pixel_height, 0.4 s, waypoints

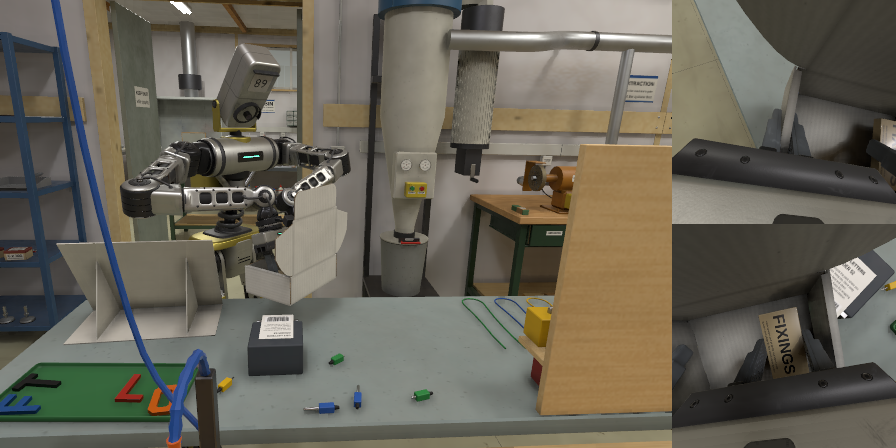R -131 397 1000, 27 94 -21, -52 -4 -86, 49. L -38 406 1126, 49 82 -30, -52 0 -85, 9. Base. Camera 550, 1 25 97, 100 -2 0

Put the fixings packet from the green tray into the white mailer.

R282283125500500500511 L319261144500500500491 B500500500
